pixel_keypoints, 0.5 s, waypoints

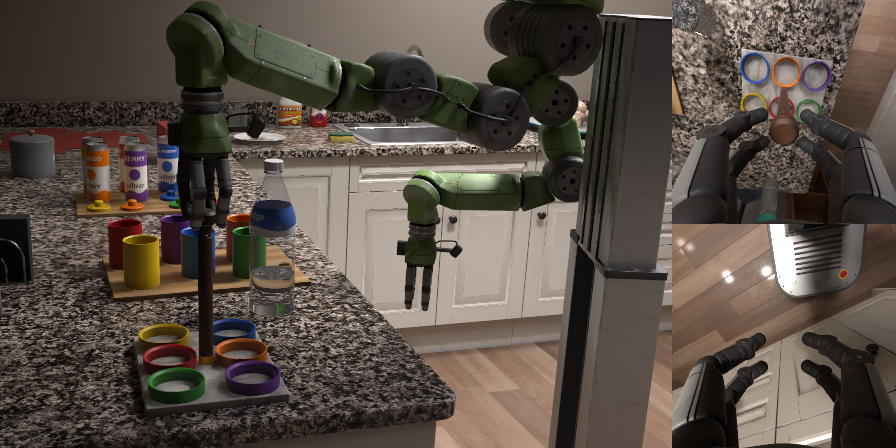R 184 171 1919, -3 96 27, -16 26 -95, 40, tips 18 -28 147, 18 28 146, -18 28 146, -18 -28 146. L -191 -14 1229, -3 96 26, 38 25 -89, 35, tips 18 25 147, 18 -26 147, -18 -26 147, -18 25 147. Base. Camera 1471, 3 -96 -26

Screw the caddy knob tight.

R583535500581603502579619498t500500500i500500500m500500500r500500500 L367361500389485519348483480t500500500i500500500m500500500r500500500 B500500500
